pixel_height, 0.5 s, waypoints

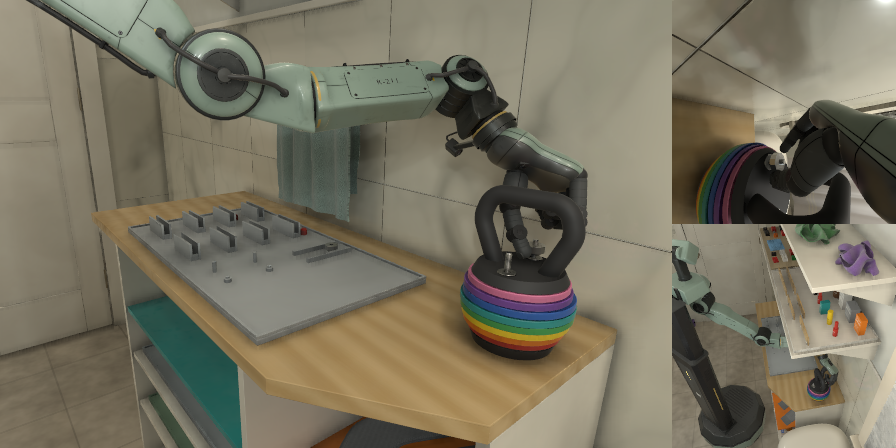R 293 211 599, -5 88 -47, 100 0 -9, 19, tips 17 28 149, 20 80 149, 8 52 89, -13 48 80. Base. Camera 345, 0 29 96, 100 -1 0

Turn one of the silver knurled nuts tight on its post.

R530247135500499499497t503504500i500501501m499500500r500500500 B500500500
